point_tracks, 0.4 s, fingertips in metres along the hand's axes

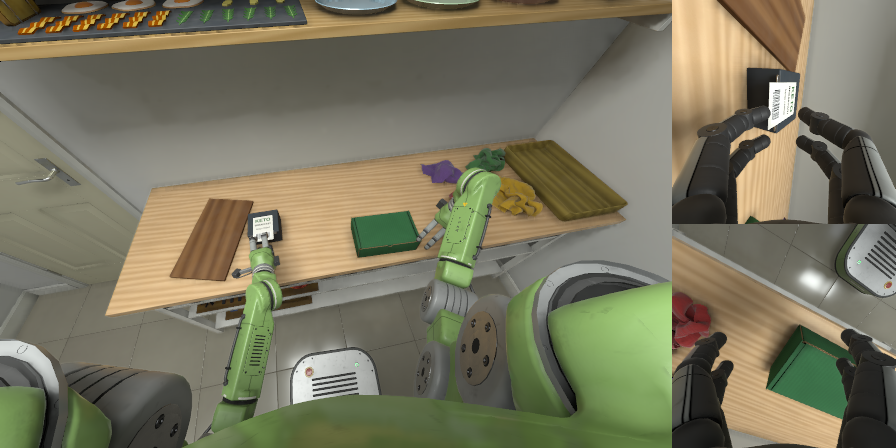R 353 24 784, -1 47 88, -78 55 -31, 125, tips 18 -71 147, 18 70 147, -18 71 147, -18 -70 147. L -253 68 776, -28 -46 84, -14 -85 -51, 29, tips 18 22 147, 18 -23 147, -18 -23 146, -18 23 147. Base. Camera 1660, 0 -56 -83
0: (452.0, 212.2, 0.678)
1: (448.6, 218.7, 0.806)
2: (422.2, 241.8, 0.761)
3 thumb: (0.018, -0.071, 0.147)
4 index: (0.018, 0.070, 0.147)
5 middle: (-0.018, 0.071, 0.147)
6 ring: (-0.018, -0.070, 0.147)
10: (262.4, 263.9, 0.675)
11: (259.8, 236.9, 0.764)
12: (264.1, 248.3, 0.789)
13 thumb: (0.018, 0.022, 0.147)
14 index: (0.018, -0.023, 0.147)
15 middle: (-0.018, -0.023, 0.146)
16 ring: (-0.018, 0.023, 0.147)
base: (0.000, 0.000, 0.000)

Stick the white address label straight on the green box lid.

0: (451.5, 211.9, 0.676)
1: (445.7, 220.8, 0.799)
2: (424.6, 239.2, 0.764)
3 thumb: (0.018, -0.057, 0.147)
4 index: (0.018, 0.052, 0.147)
5 middle: (-0.018, 0.052, 0.147)
6 ring: (-0.018, -0.050, 0.146)
10: (264.7, 263.0, 0.726)
11: (262.6, 237.9, 0.814)
12: (265.5, 245.5, 0.834)
13 thumb: (0.018, 0.016, 0.147)
14 index: (0.018, -0.016, 0.147)
15 middle: (-0.018, -0.017, 0.146)
16 ring: (-0.018, 0.016, 0.147)
